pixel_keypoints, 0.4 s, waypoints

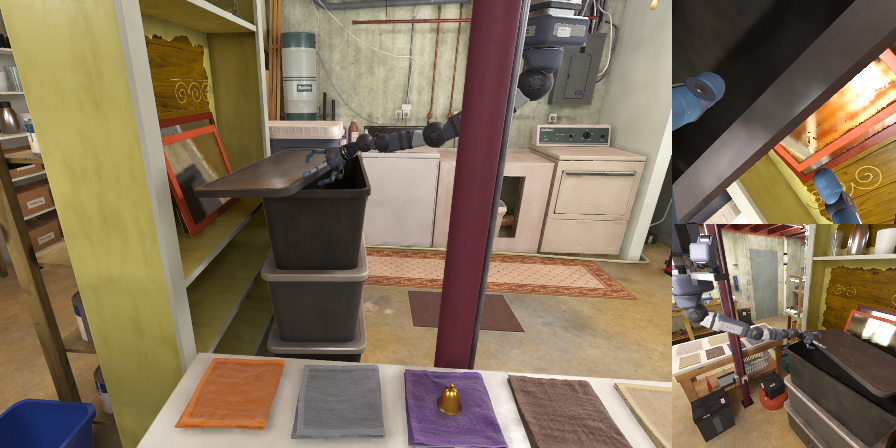R -94 -228 1566, -83 35 44, -47 -86 -18, 90, tips 0 -63 146, 113 0 131, 1 43 146, -110 0 133. Base. Camera 677, 0 -94 -35

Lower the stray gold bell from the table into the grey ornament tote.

R506396491489434493475395491t500504500i502500498m499504500r496499496 B500500500
